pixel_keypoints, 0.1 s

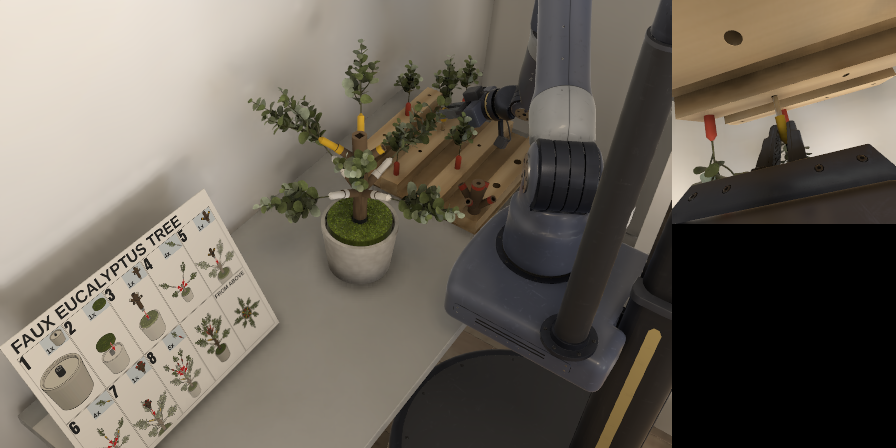R 250 -258 1792, -70 0 71, -58 57 -57, 11. Base. Camera 1173, -1 -71 -71

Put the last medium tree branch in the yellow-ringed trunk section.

R652297484607305479602310481 B500500500
